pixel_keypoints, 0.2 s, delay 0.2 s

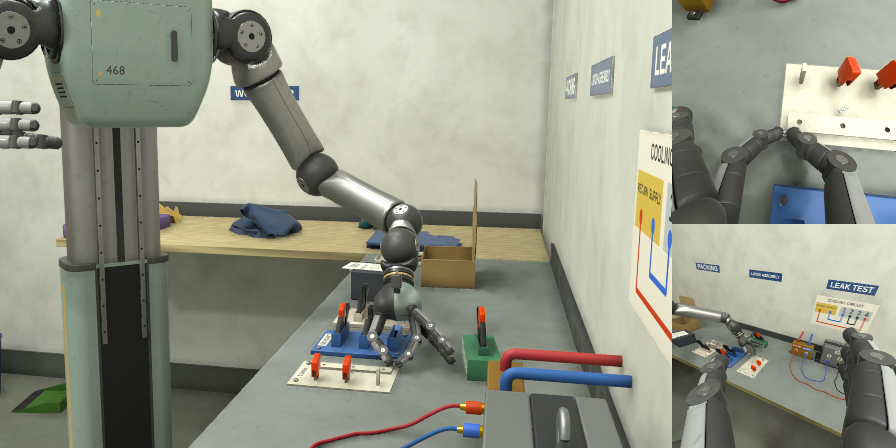R -421 -127 1077, 99 5 15, 15 -5 -99, 126, tips 0 -75 145, 23 74 147, 0 74 147, -23 74 147. L 108 245 1384, -8 85 -52, -98 2 19, 2, tips 0 12 144, 23 -99 132, 0 -8 146, -23 -99 132. Base. Camera 477, 0 -99 -15

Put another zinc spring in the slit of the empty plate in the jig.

R128356500 L560606499554694498563693499t500495498i500510507m500507497r500510507 B500500500
